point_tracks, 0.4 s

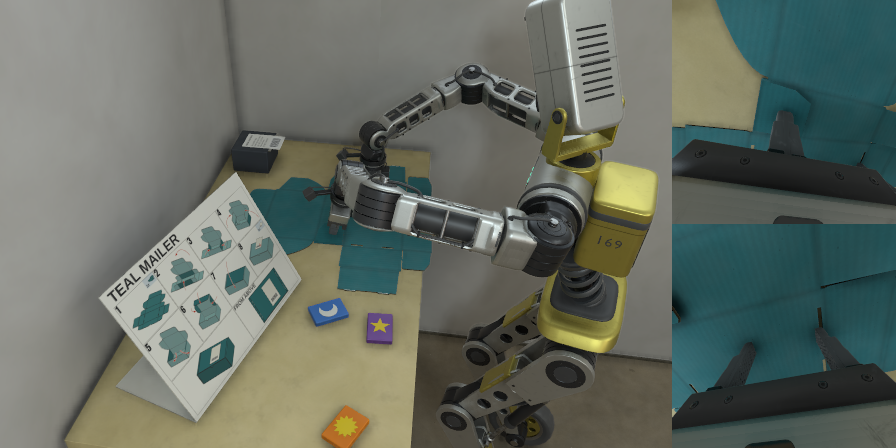R 95 -60 1611, -1 79 62, 13 -61 78, 84. L -6 13 1504, -19 62 77, 13 -76 64, 0. Base. Camera 960, 0 -79 -62
0: (371.6, 164.3, 1.537)
1: (367.9, 212.6, 1.571)
2: (371.2, 190.6, 1.652)
10: (341.8, 197.9, 1.412)
11: (333.2, 225.3, 1.510)
12: (332.2, 231.2, 1.497)
base: (0.000, 0.000, 0.000)

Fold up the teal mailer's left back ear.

0: (371.1, 169.9, 1.547)
1: (367.8, 217.8, 1.581)
2: (370.9, 195.6, 1.662)
10: (341.1, 199.6, 1.418)
11: (332.8, 226.6, 1.516)
12: (331.8, 232.6, 1.503)
